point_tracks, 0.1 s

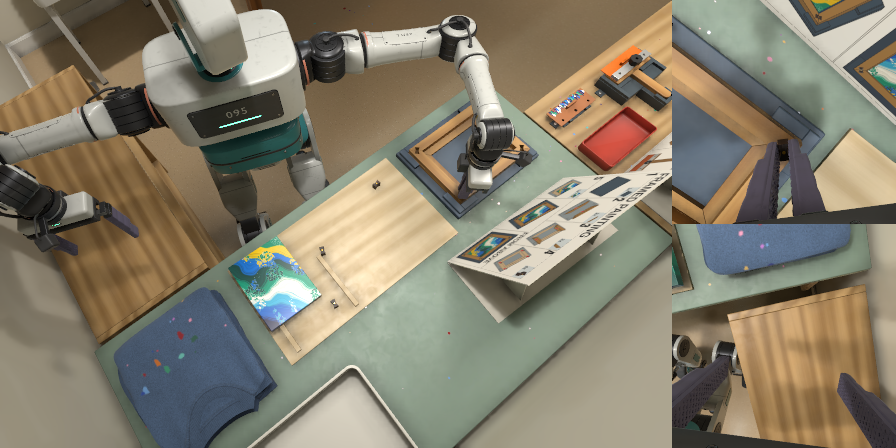R -523 36 900, 5 37 93, -96 29 -6, 128. L 336 -87 1055, 5 37 93, -11 92 -36, 12. Base. Camera 1027, -5 -37 -93
0: (66.1, 218.7, 0.789)
1: (134.6, 229.6, 0.904)
2: (69.4, 248.7, 0.895)
10: (474.9, 167.4, 0.944)
11: (462.5, 195.6, 1.049)
12: (462.4, 184.7, 1.061)
base: (0.000, 0.000, 0.000)

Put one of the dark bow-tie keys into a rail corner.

0: (66.2, 218.8, 0.789)
1: (134.7, 229.6, 0.904)
2: (69.4, 248.8, 0.895)
10: (474.7, 167.7, 0.945)
11: (462.2, 193.8, 1.053)
12: (462.5, 187.0, 1.060)
